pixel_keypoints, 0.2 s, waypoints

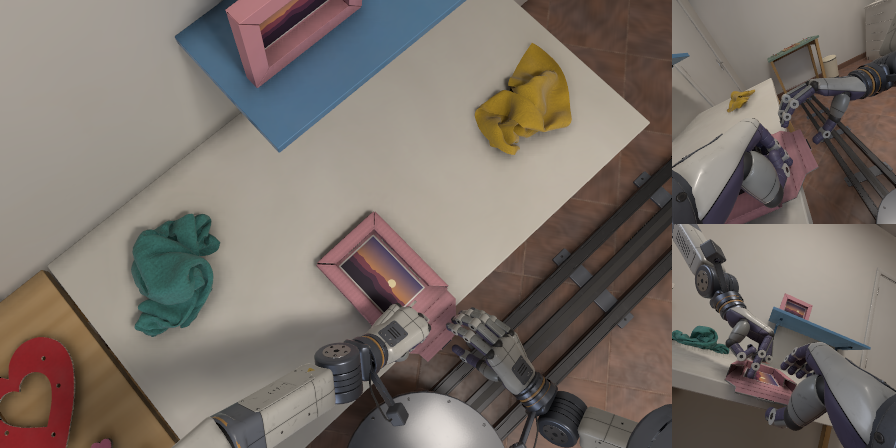R 219 207 986, -72 -34 61, -23 -71 -66, 60, tips 15 9 125, 21 84 125, 4 85 125, -13 85 121, -28 87 109. L 149 208 987, 32 26 91, -69 72 4, 0, tips 21 -44 80, 17 -48 125, 6 -44 74, -10 -40 66, -23 -39 60. Base. Camera 1816, 0 -24 -97

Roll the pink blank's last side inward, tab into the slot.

R673711519612684510612641507t500500500i500500500m500500500r500500500 L569660504578673503585661503t500500500i500500500m500500500r500500500l500500501 B500500500
